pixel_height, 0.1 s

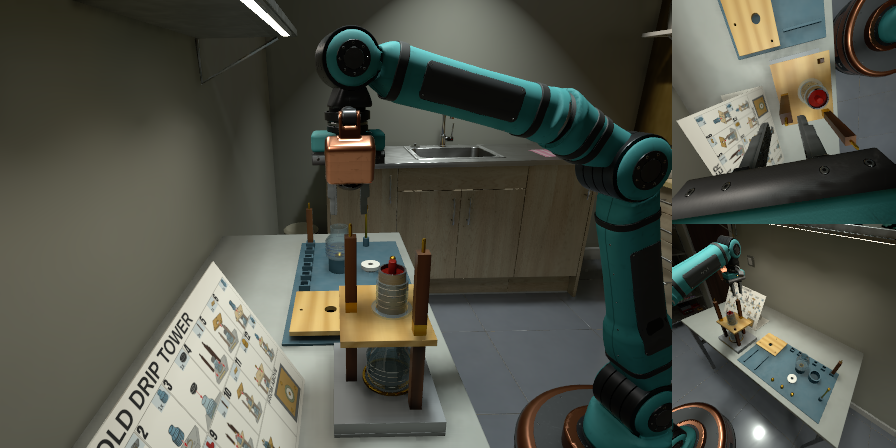R 17 196 641, 0 100 0, 100 0 1, 37. Camera 562, -1 33 94, 100 2 0

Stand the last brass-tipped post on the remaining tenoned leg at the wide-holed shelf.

R342190378500500500500
